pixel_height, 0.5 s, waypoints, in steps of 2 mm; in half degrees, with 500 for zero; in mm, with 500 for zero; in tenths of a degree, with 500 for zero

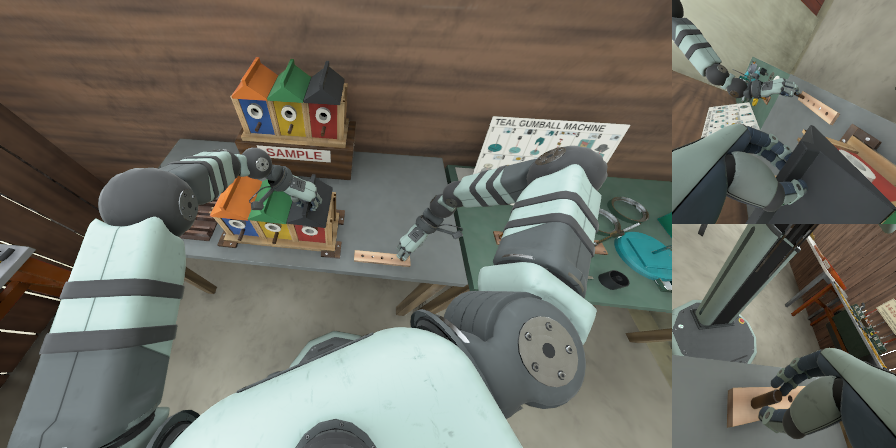R 239 697 317, -1 100 -1, -78 -2 -63, 22, tips 13 21 104, 20 55 105, 5 57 105, -8 34 55. L -85 539 402, 3 98 18, -99 0 11, 16, tips 13 -25 105, 20 -54 105, 5 -54 105, -8 -34 56. Base. Camera 1518, 0 85 53, 100 0 0

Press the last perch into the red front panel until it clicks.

R405254406500500500494t500503500i499496499m500496499r500500499 L306207484499500501485t502495499i500504500m500500501r500500500 B500500500
